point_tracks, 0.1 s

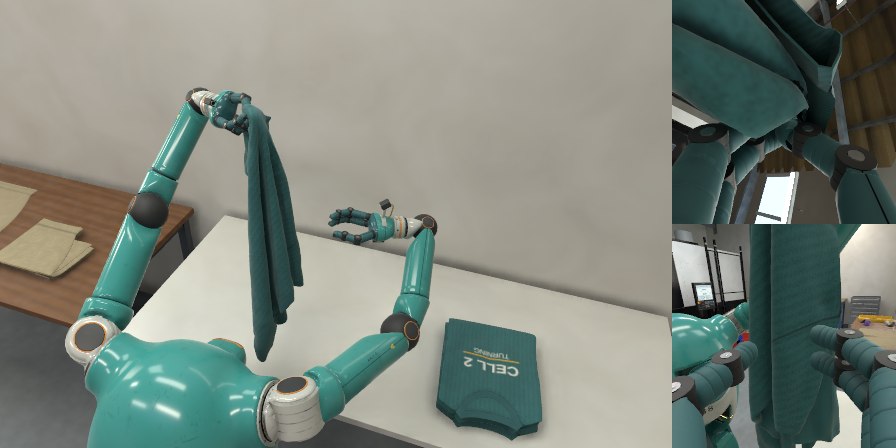R 3 8 1358, -98 -1 -20, -16 -61 78, 40, tips 0 -29 146, 12 28 147, -12 28 147. L -192 -234 1151, 61 29 -73, 40 -91 -3, 0, tips 0 5 147, 12 -6 147, -12 -5 148. Base. Camera 1319, 2 -80 -60
0: (381.3, 226.3, 1.383)
1: (338.0, 233.3, 1.335)
2: (334.3, 218.9, 1.382)
3: (0.000, -0.029, 0.146)
4: (0.012, 0.028, 0.147)
5: (-0.012, 0.028, 0.147)
10: (220.8, 107.5, 1.239)
11: (248.0, 110.7, 1.150)
12: (244.3, 119.2, 1.151)
13: (0.000, 0.005, 0.147)
14: (0.012, -0.006, 0.147)
15: (-0.012, -0.005, 0.148)
base: (0.000, 0.000, 0.000)

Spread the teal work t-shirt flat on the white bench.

0: (381.2, 226.3, 1.382)
1: (337.9, 233.3, 1.334)
2: (334.2, 218.9, 1.381)
3: (0.000, -0.029, 0.145)
5: (-0.012, 0.029, 0.147)
10: (218.5, 105.5, 1.236)
11: (246.8, 109.9, 1.151)
12: (243.5, 118.6, 1.153)
13: (0.000, -0.014, 0.137)
14: (0.012, 0.007, 0.141)
15: (-0.012, 0.010, 0.141)
